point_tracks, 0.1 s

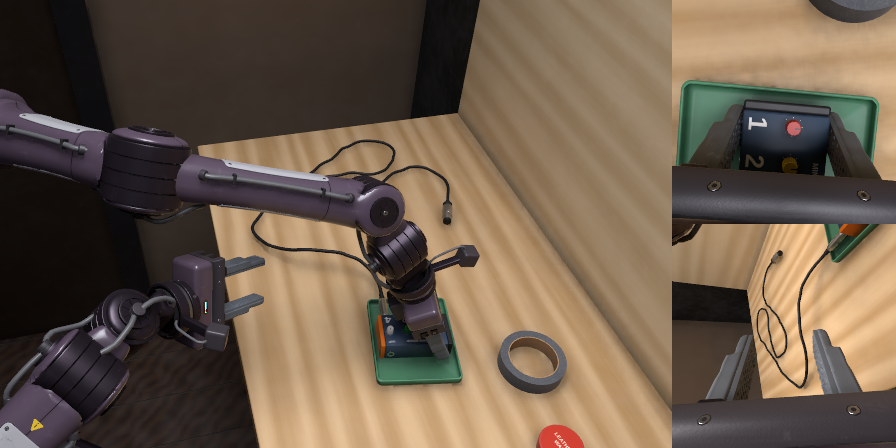R -113 78 902, 62 -17 77, -5 96 26, 45. L 157 171 1033, 36 66 66, 7 68 -73, 62. Camera 849, 4 -73 -68
0: (182.7, 303.8, 0.810)
1: (253.0, 257.8, 0.894)
2: (251.9, 302.3, 0.911)
10: (414.1, 286.5, 0.954)
11: (440.8, 354.0, 1.003)
12: (431.1, 311.9, 1.062)

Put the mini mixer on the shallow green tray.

0: (182.6, 303.8, 0.810)
1: (252.9, 257.7, 0.894)
2: (251.8, 302.3, 0.910)
10: (413.8, 286.5, 0.954)
11: (441.4, 357.9, 0.998)
12: (429.9, 308.6, 1.068)
